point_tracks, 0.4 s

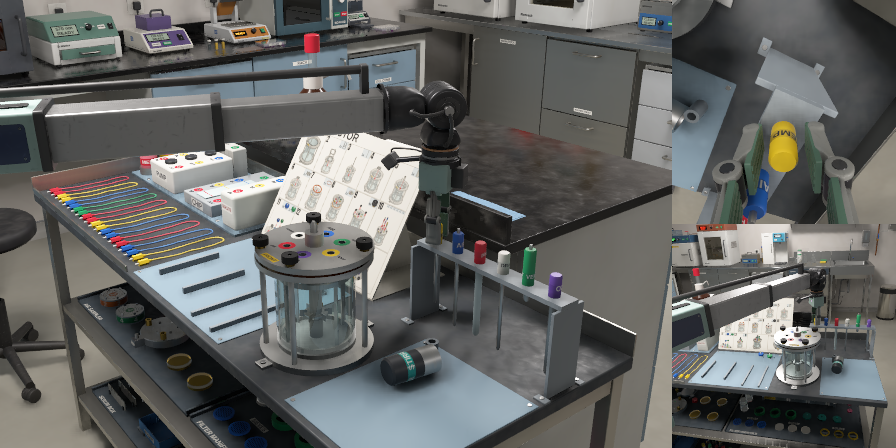R 179 13 1389, 2 93 38, 44 -35 83, 31. Base. Camera 1501, -2 -93 -38
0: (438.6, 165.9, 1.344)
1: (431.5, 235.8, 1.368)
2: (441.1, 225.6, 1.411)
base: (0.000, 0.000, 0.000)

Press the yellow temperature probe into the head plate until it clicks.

0: (438.7, 163.9, 1.343)
1: (434.6, 230.8, 1.380)
2: (438.4, 226.8, 1.396)
